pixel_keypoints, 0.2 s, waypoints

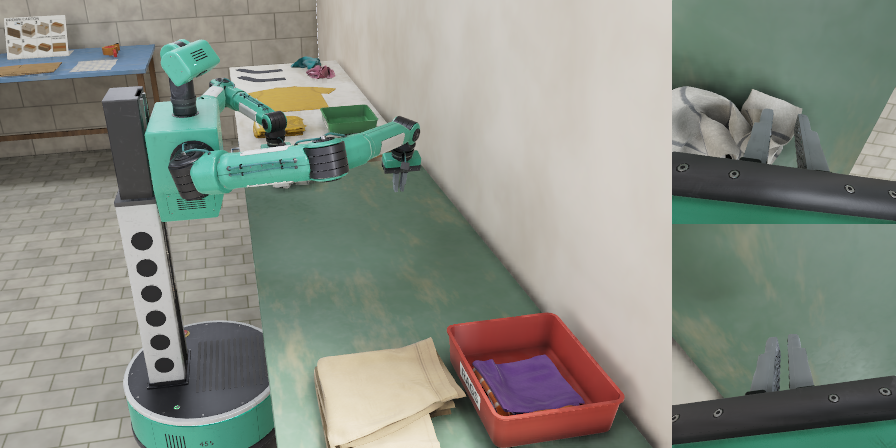R 197 -116 2020, -2 76 66, -98 10 -14, 9. L -217 -182 2421, 2 89 45, -98 11 -16, 23. Base. Camera 968, -3 -89 -45

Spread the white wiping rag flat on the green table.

R564396500567443500555444500 L439381500437427501445425500 B500500500
